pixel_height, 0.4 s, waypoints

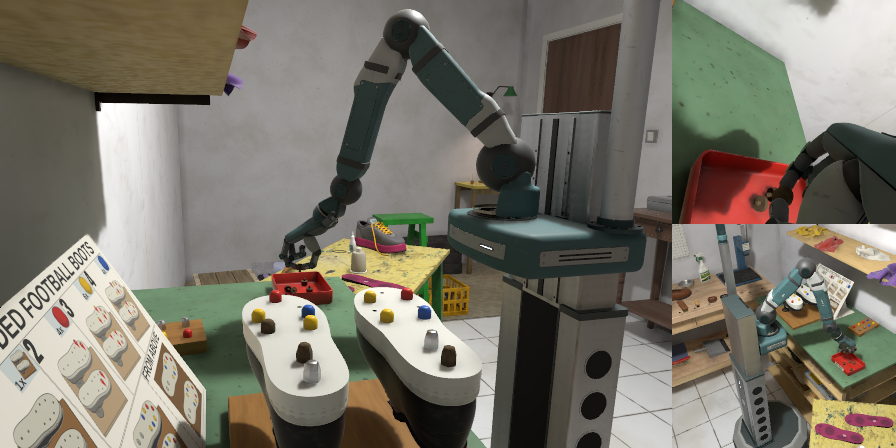R -86 339 1147, 0 100 0, -93 0 36, 4, tips 18 33 107, 18 60 109, 6 45 63. Base. Camera 409, 0 19 98, 100 -1 0

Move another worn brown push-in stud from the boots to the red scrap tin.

R294271050500510500496t503522485i505476482m500500500 B500500501
